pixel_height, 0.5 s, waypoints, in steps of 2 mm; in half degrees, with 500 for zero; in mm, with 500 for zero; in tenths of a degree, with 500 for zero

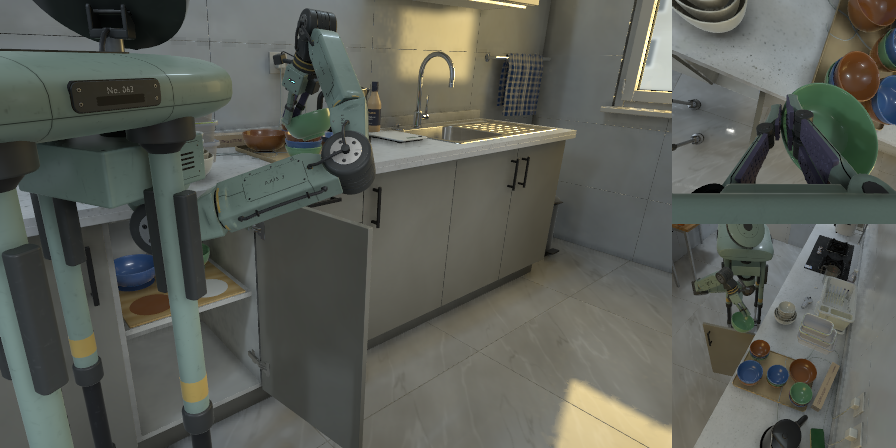R -117 143 1207, -31 85 43, 51 -23 83, 6. Base. Camera 1150, 1 34 94, 100 -2 0

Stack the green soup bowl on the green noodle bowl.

R261165455492455512495 B500500500
